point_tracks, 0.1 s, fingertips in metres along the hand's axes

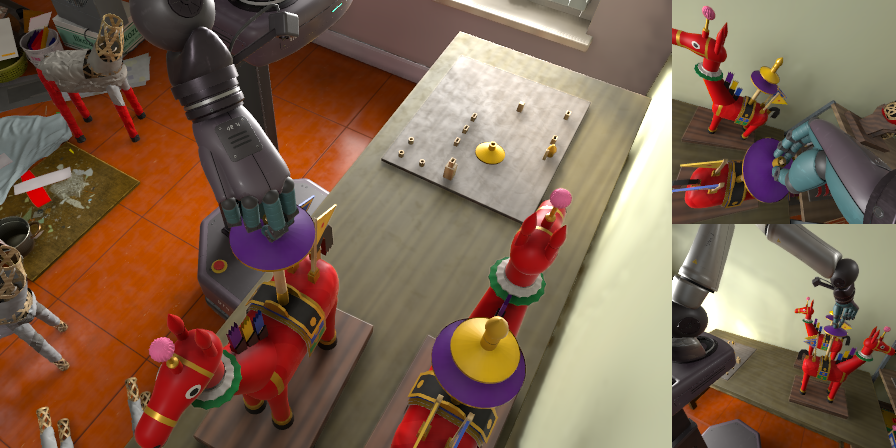R -75 -6 617, 1 62 78, 56 65 -52, 9, tips 16 32 124, 24 57 125, 6 55 126, -10 42 60, -21 40 55. Base. Camera 1672, 0 -58 -81
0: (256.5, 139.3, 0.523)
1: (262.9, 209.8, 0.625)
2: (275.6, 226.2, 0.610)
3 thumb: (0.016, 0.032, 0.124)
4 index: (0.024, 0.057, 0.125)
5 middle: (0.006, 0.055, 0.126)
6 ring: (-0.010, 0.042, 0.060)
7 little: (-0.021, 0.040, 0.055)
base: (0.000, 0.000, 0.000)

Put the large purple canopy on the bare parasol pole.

0: (260.3, 162.0, 0.549)
1: (267.5, 228.7, 0.649)
2: (276.0, 239.8, 0.638)
3 thumb: (0.016, 0.037, 0.123)
4 index: (0.024, 0.054, 0.125)
5 middle: (0.006, 0.053, 0.124)
